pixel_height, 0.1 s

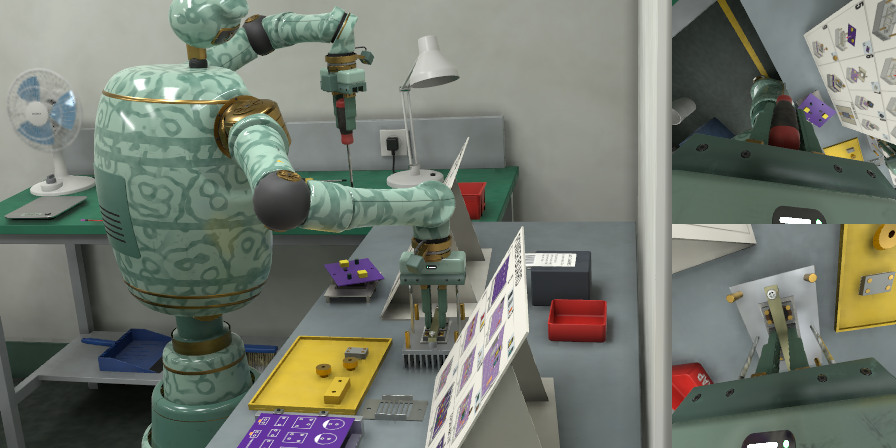R 119 692 1678, -1 100 0, -98 -1 19, 13. L -14 434 2216, -1 100 0, 56 1 -83, 29. Base. Camera 754, -2 29 96, 100 8 0

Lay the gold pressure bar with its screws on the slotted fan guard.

R435316068500500500487 L345122320500500500491 B500500500
